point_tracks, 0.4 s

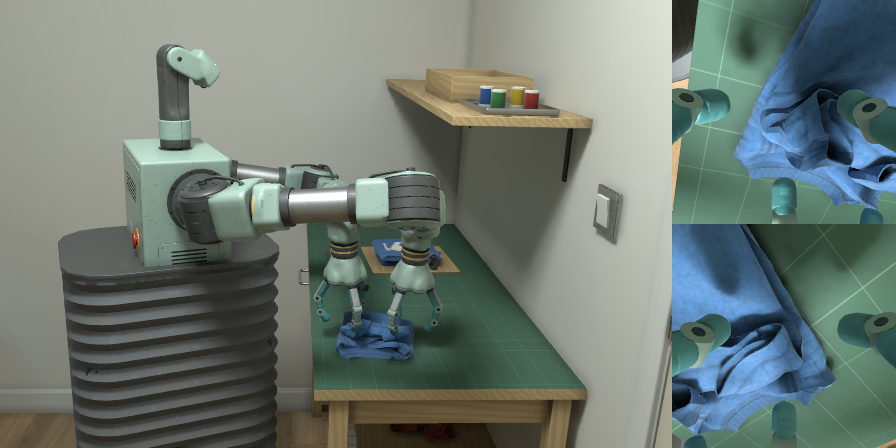R 157 217 1469, -7 93 35, 35 35 -87, 74, tips 0 -45 147, 39 22 147, -39 23 147. L 24 206 1488, 3 94 33, 63 -28 72, 74, tips 0 45 147, 39 -23 147, -39 -22 147. Base. Camera 672, 3 -96 -28
0: (412.1, 272.0, 1.426)
1: (397.0, 311.5, 1.509)
2: (416.1, 332.0, 1.428)
3: (0.000, -0.045, 0.147)
4: (0.039, 0.022, 0.147)
5: (-0.039, 0.023, 0.147)
10: (344.1, 265.9, 1.447)
11: (358.5, 307.6, 1.522)
12: (332.2, 323.6, 1.453)
13: (0.000, 0.045, 0.147)
14: (0.039, -0.023, 0.147)
15: (-0.039, -0.022, 0.147)
base: (0.000, 0.000, 0.000)

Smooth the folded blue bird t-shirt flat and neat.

0: (412.4, 265.9, 1.440)
1: (397.5, 309.4, 1.513)
2: (416.8, 326.1, 1.428)
3: (0.000, -0.046, 0.147)
4: (0.040, 0.023, 0.147)
5: (-0.040, 0.023, 0.146)
10: (344.8, 260.1, 1.462)
11: (358.2, 305.6, 1.526)
12: (331.9, 317.9, 1.454)
14: (0.040, -0.023, 0.147)
15: (-0.040, -0.023, 0.147)
base: (0.000, 0.000, 0.001)
